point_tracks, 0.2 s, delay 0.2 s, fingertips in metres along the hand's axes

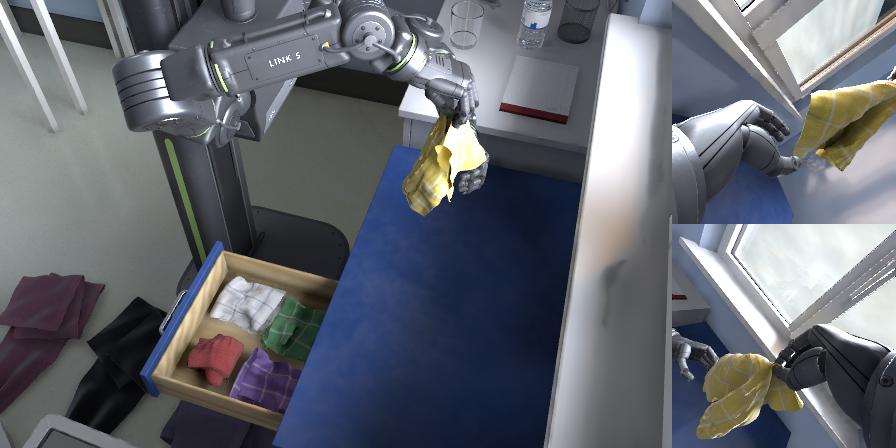R 167 -161 956, 20 63 75, 98 -12 -17, 0, tips 13 38 102, 18 48 105, 3 46 104, -10 43 102, -23 44 92. L 208 -92 1167, -63 51 -58, -77 -47 42, 32, tips 12 -17 104, 18 -62 105, 3 -61 105, -10 -62 102, -23 -63 91. Base. Camera 1217, -3 -64 -77
0: (443.8, 42.5, 0.865)
1: (443.6, 112.6, 0.957)
2: (457.5, 110.6, 0.954)
3 thumb: (0.013, 0.038, 0.102)
4 index: (0.018, 0.048, 0.105)
5 middle: (0.003, 0.046, 0.104)
6 ring: (-0.010, 0.043, 0.102)
7 little: (-0.023, 0.044, 0.092)
10: (486.2, 141.0, 1.237)
11: (440.3, 164.6, 1.177)
12: (465.1, 177.5, 1.156)
13 thumb: (0.012, -0.017, 0.104)
14 index: (0.018, -0.062, 0.105)
15 middle: (0.003, -0.061, 0.105)
16 ring: (-0.010, -0.062, 0.102)
17 little: (-0.023, -0.063, 0.091)
base: (0.000, 0.000, 0.000)

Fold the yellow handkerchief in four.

3 thumb: (0.014, 0.050, 0.096)
4 index: (0.017, 0.037, 0.101)
5 middle: (0.004, 0.043, 0.103)
6 ring: (-0.010, 0.044, 0.102)
10: (482.2, 144.4, 1.228)
11: (435.7, 168.4, 1.169)
12: (460.7, 181.4, 1.147)
13 thumb: (0.013, -0.018, 0.104)
15 middle: (0.003, -0.061, 0.104)
